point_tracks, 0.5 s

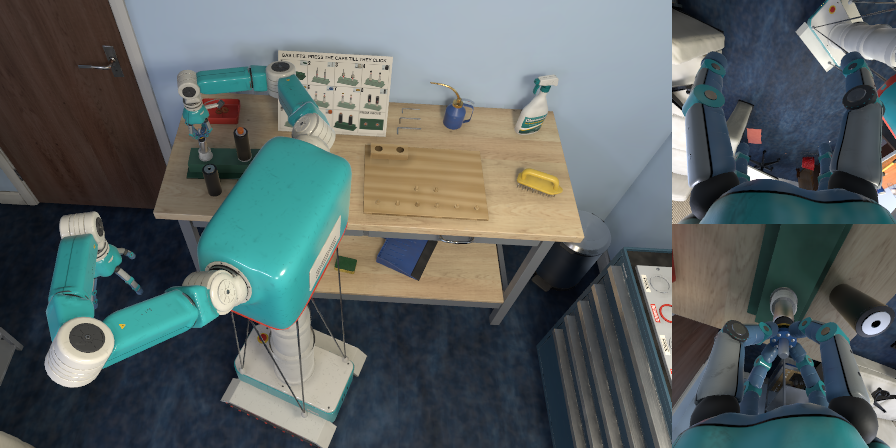R -467 -314 1870, -3 57 82, -40 74 -53, 20, tips 0 -17 122, 16 0 122, 0 16 122, -17 0 123. L -532 132 1298, -3 57 82, 40 -75 53, 126, tips 0 73 123, 73 0 123, 0 -73 123, -73 0 123. Base. Camera 1552, 3 -56 -83
0: (192.9, 105.9, 1.771)
1: (202.4, 128.1, 1.880)
2: (196.2, 135.7, 1.859)
3: (0.000, -0.017, 0.122)
4: (0.016, 0.000, 0.122)
5: (0.000, 0.016, 0.122)
6: (-0.017, 0.000, 0.123)
10: (95.9, 252.0, 1.199)
11: (130.6, 254.6, 1.337)
12: (92.9, 303.6, 1.259)
13: (0.000, 0.073, 0.123)
14: (0.073, 0.000, 0.123)
15: (0.000, -0.073, 0.123)
16: (-0.073, 0.000, 0.123)
base: (0.000, 0.000, 0.000)

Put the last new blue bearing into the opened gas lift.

0: (192.9, 105.8, 1.771)
1: (202.8, 127.5, 1.882)
2: (195.8, 136.0, 1.858)
3: (0.000, -0.020, 0.122)
4: (0.018, 0.000, 0.123)
5: (0.000, 0.019, 0.123)
6: (-0.020, 0.000, 0.123)
10: (95.8, 252.0, 1.200)
11: (130.5, 254.5, 1.337)
12: (92.9, 303.6, 1.259)
